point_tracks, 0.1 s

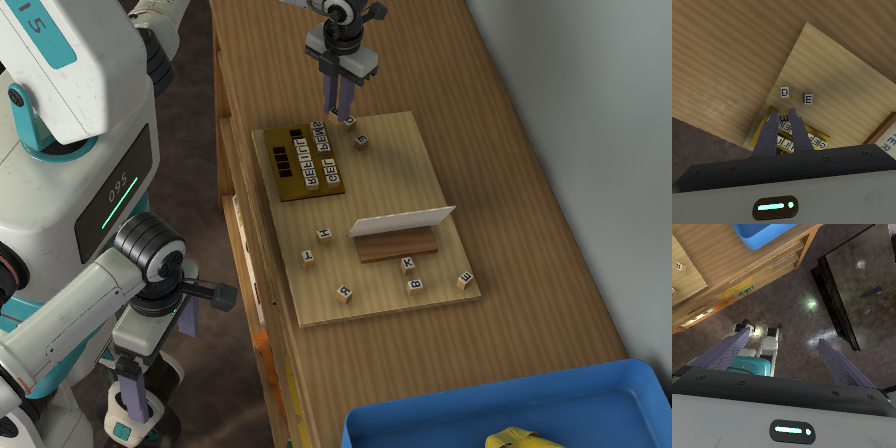R -220 185 1366, -7 62 78, -37 71 -60, 128. L 2 -212 1989, -6 62 79, 77 52 -36, 21. Base. Camera 1507, 7 -62 -78
0: (157.2, 316.1, 1.272)
1: (189.0, 323.4, 1.410)
2: (135.6, 415.3, 1.322)
10: (339.8, 61.8, 1.895)
11: (344.4, 114.4, 1.982)
12: (327.5, 103.8, 1.996)
base: (0.000, 0.000, 0.000)

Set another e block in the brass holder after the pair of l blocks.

0: (157.2, 316.1, 1.272)
1: (189.1, 323.3, 1.410)
2: (135.6, 415.3, 1.322)
10: (319.6, 67.1, 1.889)
11: (321.2, 115.7, 1.982)
12: (310.9, 113.2, 1.984)
